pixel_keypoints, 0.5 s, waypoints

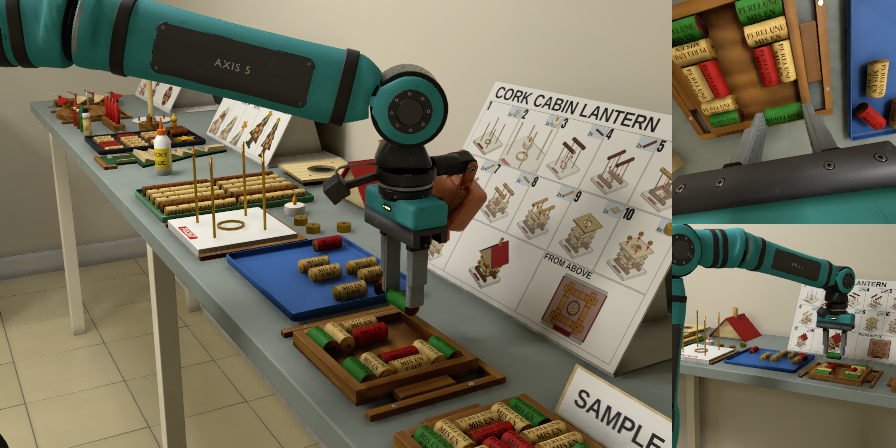R 81 79 952, 0 95 31, -46 -28 84, 43. Camera 431, 0 -95 -31

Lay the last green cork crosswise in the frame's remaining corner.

R567485511577638513552611508
